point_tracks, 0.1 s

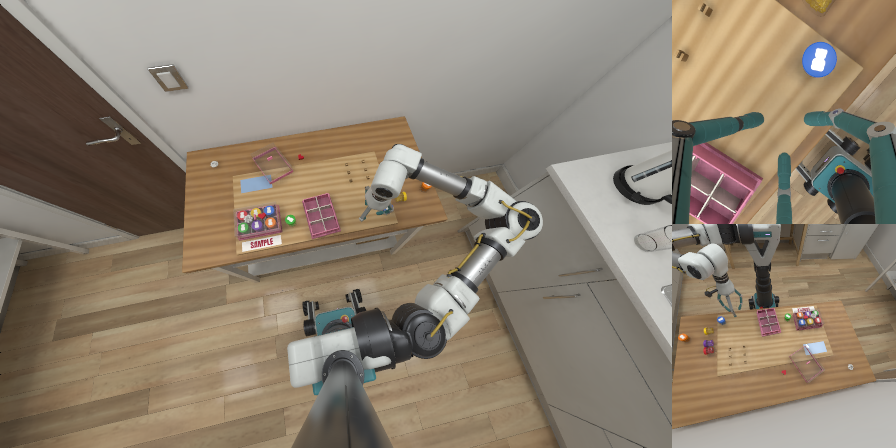R 133 -50 876, -2 22 98, 30 93 -20, 51, tips 0 -32 200, 28 16 200, -28 16 200. Base. Camera 896, 0 -36 -93
0: (374.9, 200.5, 0.759)
1: (365.9, 201.9, 0.883)
2: (372.0, 218.7, 0.869)
3: (0.000, -0.032, 0.200)
4: (0.028, 0.016, 0.200)
5: (-0.028, 0.016, 0.200)
base: (0.000, 0.000, 0.000)

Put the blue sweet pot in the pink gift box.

0: (389.4, 198.4, 0.757)
1: (378.8, 200.4, 0.882)
2: (385.4, 217.1, 0.866)
